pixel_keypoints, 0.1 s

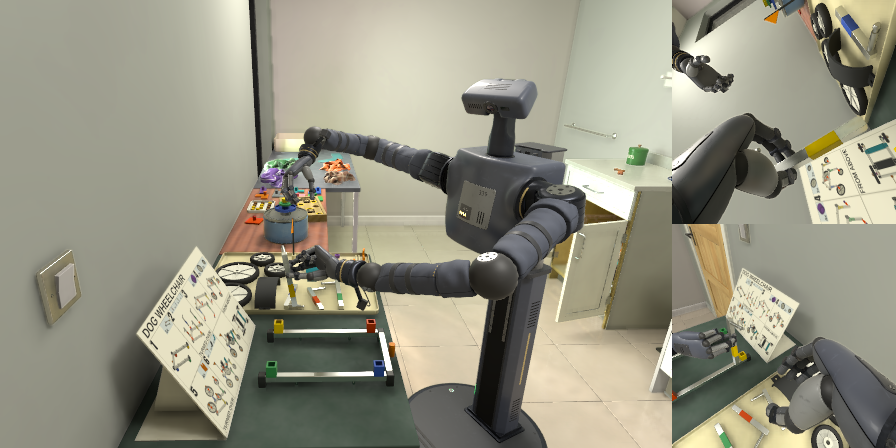R -101 -82 1364, 26 96 -9, -84 17 -51, 41, tips 15 19 124, 21 74 126, 4 75 126, -12 75 122, -27 77 109. L -120 128 1168, -98 19 -10, 19 51 -84, 9, tips 15 -34 124, 24 -58 125, 6 -59 125, -10 -43 56, -22 -42 51. Base. Camera 1523, 1 -94 -35

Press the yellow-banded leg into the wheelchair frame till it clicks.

R457404500476457502457461499t500500500i500500500m500500500r500500500l500500500 L493562483448572490448565484t502480493i498511496m499511495r500500500l500500500 B500500500
